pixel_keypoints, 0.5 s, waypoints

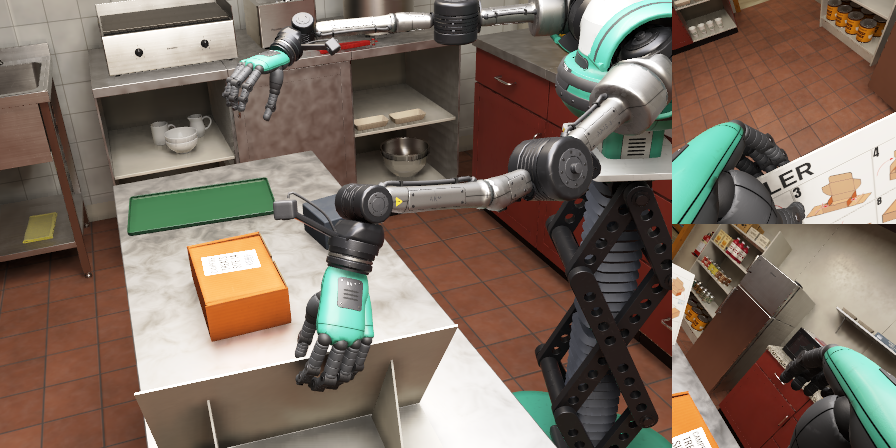R -166 -232 1474, -27 96 5, -53 -10 -84, 73, tips 15 3 124, 21 91 125, 4 91 125, -13 91 121, -28 93 108. L -41 181 943, -42 75 52, -17 -62 76, 29, tips 15 -26 124, 21 -69 125, 4 -71 125, -12 -71 122, -27 -73 109. Base. Camera 842, -6 -88 -47

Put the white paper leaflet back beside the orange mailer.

R433242500431335498404320502t500500500i500500500m500500500r500500500l500500500 L506610499466689495470723504t500495501i500506500m500508500r500508500l500508500 B500500500
